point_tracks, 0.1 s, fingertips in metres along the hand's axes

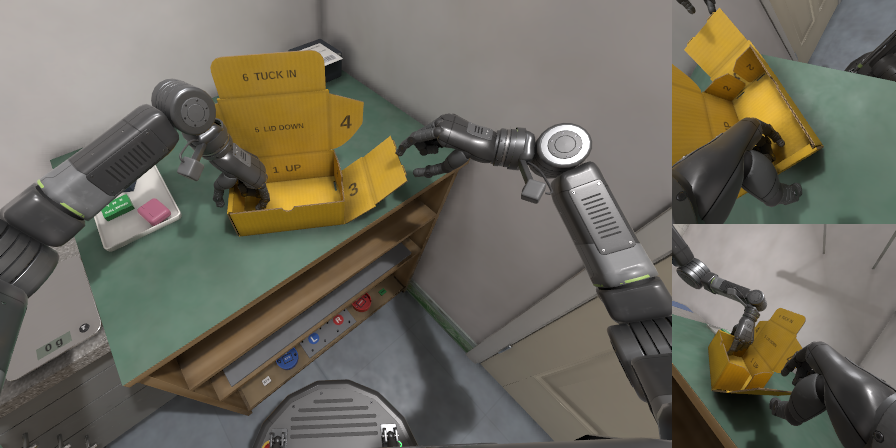R 138 -115 569, -64 27 72, -67 -65 -35, 22, tips 15 21 124, 15 73 126, 6 43 74, -10 40 66, -22 39 59. L -195 -41 637, -35 58 74, -92 -8 -37, 40, tips 15 -9 124, 15 -84 125, 6 -44 75, -10 -40 66, -21 -39 60. Base. Head -2 52. Camera 1365, -1 -58 -82
0: (473.2, 128.3, 0.483)
1: (416.9, 168.5, 0.577)
2: (403.5, 151.8, 0.562)
3 thumb: (0.015, 0.021, 0.124)
4 index: (0.015, 0.073, 0.126)
5 middle: (0.006, 0.043, 0.074)
6 ring: (-0.010, 0.040, 0.066)
7 little: (-0.022, 0.039, 0.059)
10: (248.1, 160.6, 0.548)
11: (224.3, 201.7, 0.625)
12: (254.8, 204.8, 0.648)
13 thumb: (0.015, -0.009, 0.124)
14 index: (0.015, -0.084, 0.125)
15 middle: (0.006, -0.044, 0.075)
16 ring: (-0.010, -0.040, 0.066)
17 little: (-0.021, -0.039, 0.060)
base: (0.000, 0.000, 0.000)
head: (-0.036, 0.909)

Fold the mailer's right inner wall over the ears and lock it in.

0: (479.4, 144.1, 0.493)
1: (421.6, 169.1, 0.594)
2: (411.5, 150.8, 0.578)
4 index: (0.015, 0.073, 0.125)
5 middle: (0.006, 0.044, 0.074)
7 little: (-0.021, 0.039, 0.059)
10: (251.4, 166.3, 0.559)
11: (222.3, 205.5, 0.631)
12: (259.2, 209.6, 0.660)
13 thumb: (0.015, -0.008, 0.124)
14 index: (0.013, -0.111, 0.120)
17 little: (-0.021, -0.039, 0.059)
